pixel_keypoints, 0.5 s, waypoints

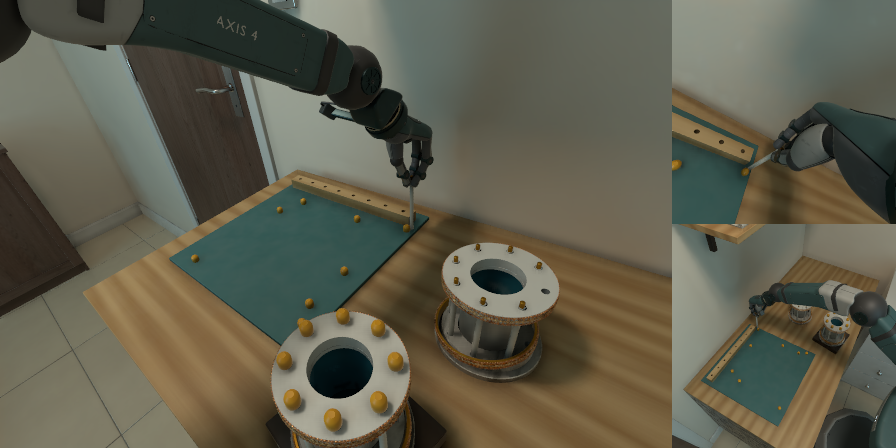R 133 -83 617, 15 78 61, 80 -45 39, 0, tips 15 41 124, 21 59 126, 4 48 125. Base. Camera 425, -13 -81 -57

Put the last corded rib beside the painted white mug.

R569332491566432493574426493t500501500i500498499m500500501 B500500500
